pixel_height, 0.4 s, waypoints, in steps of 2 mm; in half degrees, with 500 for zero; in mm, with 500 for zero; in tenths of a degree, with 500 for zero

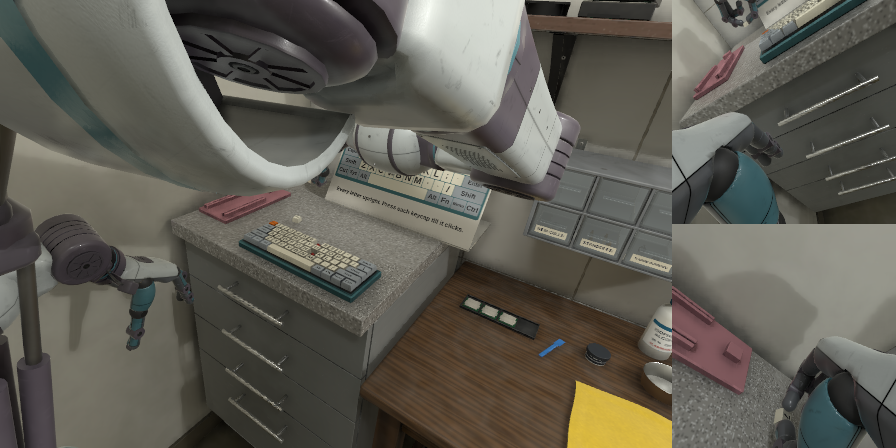R -42 409 1041, 5 94 34, -65 -23 73, 3, tips 24 40 134, 27 72 136, 9 54 90. L -314 550 603, -1 100 2, -36 2 -93, 119, tips 22 14 152, 30 -130 154, 6 -130 154. Base. Camera 1332, 3 47 88, 100 -7 0

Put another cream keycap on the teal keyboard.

R314199462499488500498t500501500i500498499m500500500 L160316391500500500500t500500500m500500500 B500500500
